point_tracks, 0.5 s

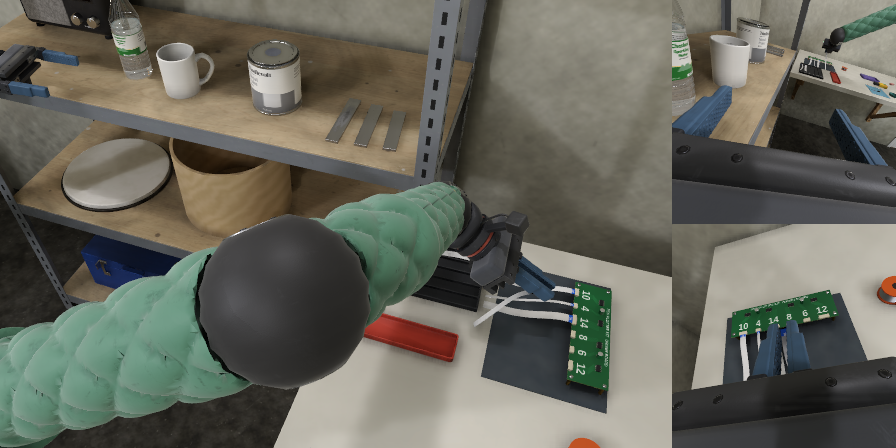R 320 99 903, 80 57 18, -33 68 -66, 8. L -567 -302 1198, 98 18 -8, -18 70 -69, 110. Camera 831, -1 -70 -72
0: (484.7, 243.5, 0.881)
1: (544.6, 280.9, 0.912)
2: (542.7, 294.5, 0.894)
10: (1.6, 65.3, 1.208)
11: (39.8, 91.9, 1.153)
12: (72.4, 58.3, 1.243)

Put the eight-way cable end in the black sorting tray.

0: (433.9, 185.7, 0.915)
1: (491.6, 228.8, 0.941)
2: (487.6, 239.4, 0.925)
10: (2.7, 65.5, 1.209)
11: (40.9, 92.0, 1.154)
12: (73.4, 58.4, 1.244)
